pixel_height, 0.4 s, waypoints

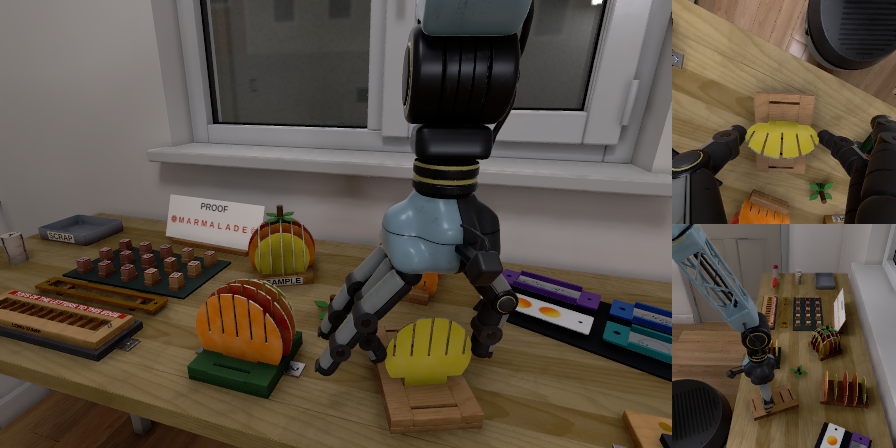R 103 267 347, 0 100 0, -100 0 -7, 95, tips 0 -63 176, 30 115 165, 0 56 178, -30 110 167. Camera 344, 0 34 94, 100 0 0

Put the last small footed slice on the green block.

R427298132499501501485t500503500i500496503m500495500r500500500
